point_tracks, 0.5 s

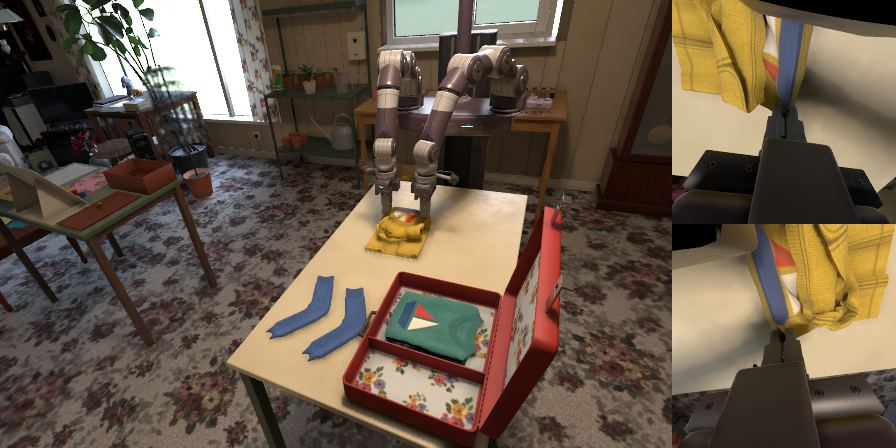R 183 -59 1327, 11 83 54, -44 53 -72, 6. L 306 -39 1277, 11 83 54, 45 -53 72, 6. Base. Camera 770, -11 -83 -54
0: (384.9, 176.3, 1.262)
1: (387.4, 204.7, 1.336)
2: (384.9, 208.4, 1.317)
10: (424.7, 180.6, 1.212)
11: (425.1, 209.9, 1.286)
12: (423.0, 213.7, 1.268)
base: (0.000, 0.000, 0.000)

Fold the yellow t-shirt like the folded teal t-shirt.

0: (383.4, 181.0, 1.254)
1: (386.0, 209.2, 1.329)
2: (383.5, 213.1, 1.310)
10: (423.1, 185.3, 1.204)
11: (423.7, 214.5, 1.279)
12: (421.6, 218.4, 1.260)
